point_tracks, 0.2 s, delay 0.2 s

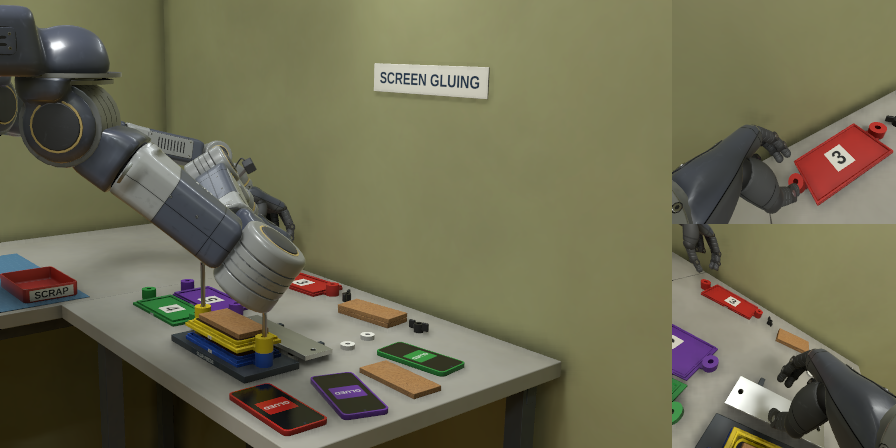R -128 99 1452, -8 95 30, 82 -11 57, 38, tips 15 20 124, 23 72 125, 6 72 125, -10 40 65, -21 40 59. L -135 45 1861, 16 99 -3, -81 11 -58, 38, tips 15 -21 124, 24 -73 125, 7 -74 125, -10 -40 66, -21 -39 60. Base. Camera 500, 2 -98 -20
0: (265.3, 214.2, 1.417)
1: (247.1, 282.3, 1.436)
2: (275.8, 277.4, 1.469)
3: (0.015, 0.020, 0.124)
4: (0.023, 0.072, 0.125)
5: (0.006, 0.072, 0.125)
6: (-0.010, 0.040, 0.065)
7: (-0.021, 0.040, 0.059)
10: (266.2, 190.0, 1.865)
11: (263.4, 244.5, 1.845)
12: (285.4, 241.3, 1.878)
13: (0.015, -0.021, 0.124)
14: (0.024, -0.073, 0.125)
15: (0.007, -0.074, 0.125)
16: (-0.010, -0.040, 0.066)
17: (-0.021, -0.039, 0.060)
base: (0.000, 0.000, 0.000)

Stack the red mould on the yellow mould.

0: (296.3, 212.0, 1.500)
1: (275.9, 273.7, 1.530)
2: (303.2, 269.4, 1.561)
3: (0.015, 0.020, 0.125)
4: (0.023, 0.073, 0.125)
5: (0.006, 0.073, 0.125)
6: (-0.010, 0.040, 0.066)
7: (-0.021, 0.039, 0.059)
10: (264.1, 193.3, 1.870)
11: (263.3, 247.5, 1.845)
12: (284.9, 244.0, 1.880)
14: (0.024, -0.074, 0.125)
17: (-0.021, -0.039, 0.059)
